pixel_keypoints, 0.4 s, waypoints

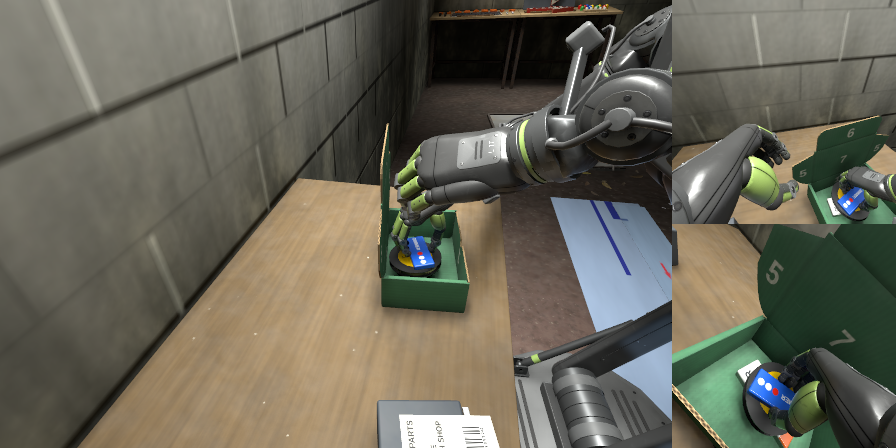R 175 52 792, 6 83 55, -99 9 -3, 36, tips 15 21 124, 21 71 125, 4 72 125, -12 68 122, -28 69 109. L 129 -42 475, 3 34 94, 98 16 -9, 30, tips 15 -24 124, 21 -69 125, 4 -70 125, -12 -71 122, -27 -72 109. Base. Camera 1356, -6 -82 -56

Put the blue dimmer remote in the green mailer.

R585464504590536503572539504t502520495i500489498m499494498r499499500l500500500 L628370500622453499578443500t500500500i500500500m500501500r500500500l500500500 B500500500
